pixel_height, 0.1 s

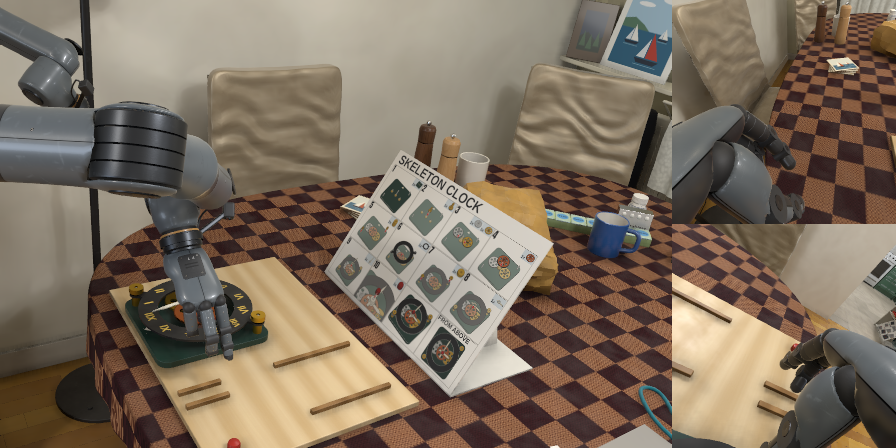R -124 646 883, 11 99 4, 42 -1 -91, 79, tips 17 -4 124, 29 101 125, 6 81 123, -13 40 66. L -366 561 1307, 45 84 -29, -40 -10 -91, 13, tips 16 -26 123, 25 -67 125, 6 -43 74, -13 -40 67. Base. Camera 736, 5 44 90, 99 -11 0

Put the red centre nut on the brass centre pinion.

R210332090500500500517t500491498i501506498m500524501r500500499 L126165175500500500501t500500500i499500500m500500500r500500500 B500500500
